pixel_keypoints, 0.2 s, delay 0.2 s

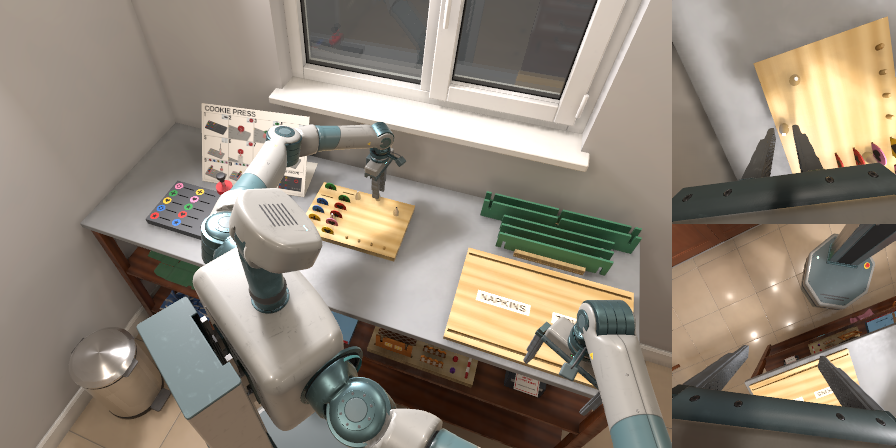R 460 329 1001, 4 64 77, -60 -60 53, 128. L 154 -117 1743, 4 64 77, -52 67 -53, 32. Base. Camera 1330, -4 -64 -77

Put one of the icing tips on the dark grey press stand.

R738697500 L542422512538464512544451511 B500500500
